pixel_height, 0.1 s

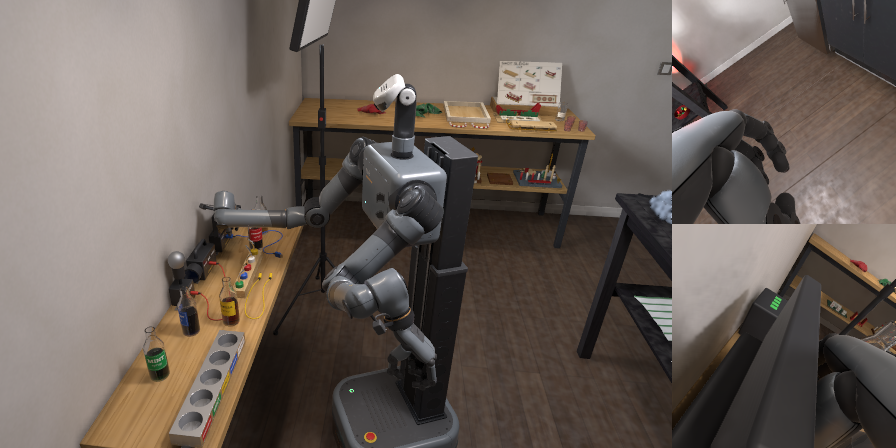R -417 1012 1763, -9 99 7, 22 -5 97, 27, tips 17 25 123, 25 68 124, 6 69 124, -13 40 66. L 161 834 787, -24 96 -10, -95 -21 23, 10, tips 17 -28 108, 26 -65 109, 6 -44 75, -13 -41 67. Base. Camera 1084, 0 49 87, 100 -1 0

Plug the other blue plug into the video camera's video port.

R232220109500500500500t500500500i500500500m500500500r500500500 L406381250500500500501t500500500i500500500m500500500r500500500 B500500500
